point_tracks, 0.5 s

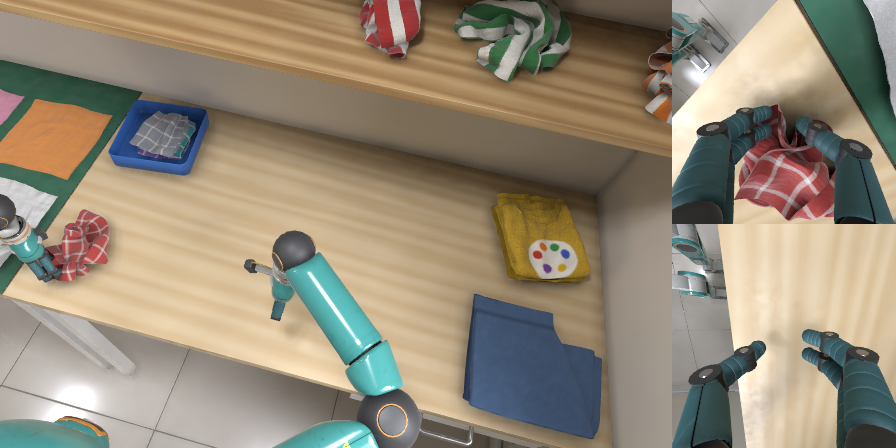R -115 155 989, -19 46 87, 20 -85 50, 40, tips 0 -29 146, 12 28 147, -12 28 147. L -685 99 1120, -5 53 85, -55 -72 42, 26, tips 0 22 145, 12 -21 147, -12 -21 147. Base. Camera 1842, 6 -53 -84
0: (286.2, 275.8, 0.886)
1: (276.7, 309.9, 0.975)
2: (284.0, 283.7, 1.004)
3: (0.000, -0.029, 0.146)
4: (0.012, 0.028, 0.147)
5: (-0.012, 0.028, 0.147)
10: (22.7, 239.2, 1.019)
11: (45.6, 257.2, 1.130)
12: (51.2, 271.8, 1.111)
13: (0.000, 0.022, 0.145)
14: (0.012, -0.021, 0.147)
15: (-0.012, -0.021, 0.147)
base: (0.000, 0.000, 0.000)

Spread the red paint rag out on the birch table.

0: (286.2, 275.8, 0.886)
1: (276.7, 309.9, 0.975)
2: (284.0, 283.8, 1.004)
10: (24.9, 239.0, 1.019)
11: (49.1, 261.1, 1.125)
12: (51.6, 267.4, 1.117)
13: (0.000, -0.006, 0.133)
14: (0.012, 0.002, 0.139)
15: (-0.012, 0.002, 0.139)
